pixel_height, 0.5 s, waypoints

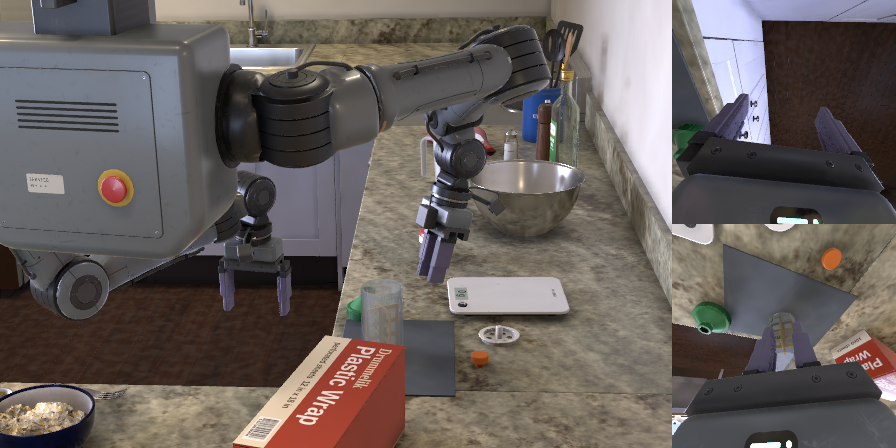R 143 716 1775, -24 96 -11, 42 0 -91, 26. L -163 793 1834, 0 100 0, -97 0 26, 94. Camera 861, -1 33 94, 100 3 0

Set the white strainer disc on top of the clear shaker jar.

R494298079512500473500 L255303068500500500500
